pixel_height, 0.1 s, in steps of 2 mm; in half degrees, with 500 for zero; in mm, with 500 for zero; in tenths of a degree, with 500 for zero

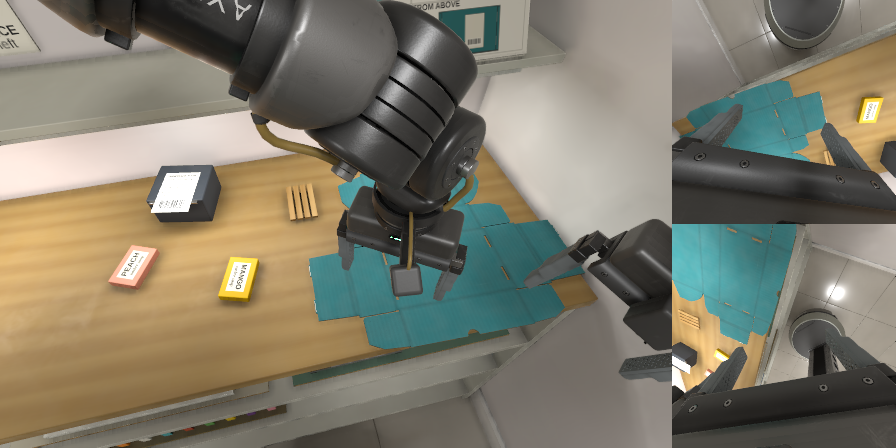R 250 349 144, -18 97 18, 66 25 -71, 110. L 65 389 224, 0 100 0, -93 0 37, 110. Base. Camera 1471, -1 79 62, 100 2 0

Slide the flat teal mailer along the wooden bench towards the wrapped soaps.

R584321562500500500500 L391273542500500500500 B500500500
